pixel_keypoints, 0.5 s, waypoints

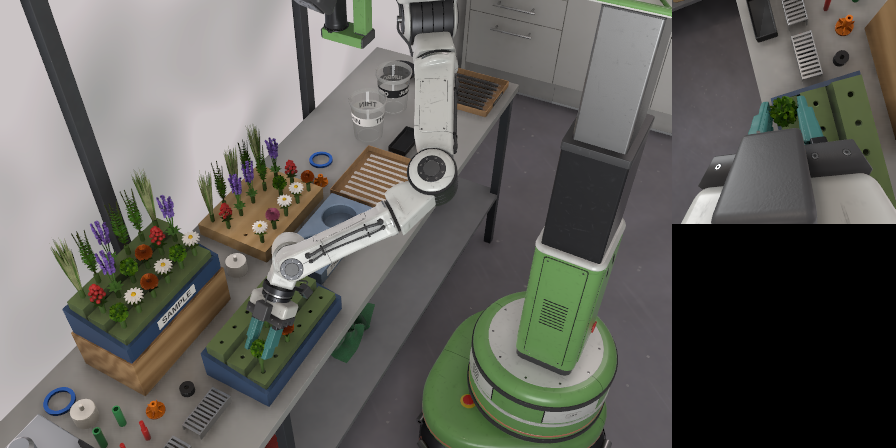R -164 266 1583, -31 92 24, -81 -39 45, 37. Base. Camera 2192, -5 -71 -70

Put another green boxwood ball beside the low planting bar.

R440614505432697506415681504 B500500500
